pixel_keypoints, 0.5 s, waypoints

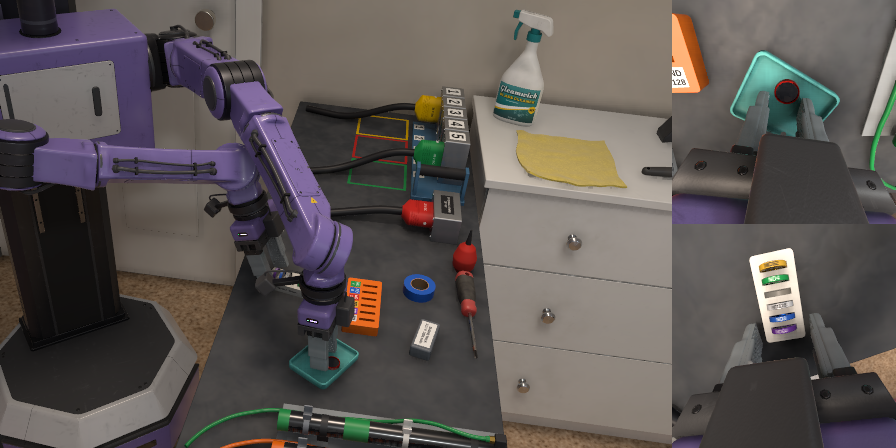R -114 85 1234, 26 85 45, -32 51 -80, 53. L -20 205 1080, 0 84 55, -30 52 -80, 32. Camera 1526, 8 -82 -57

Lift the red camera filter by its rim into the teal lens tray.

R381420479412493481395526480 L490537452485650455496618456
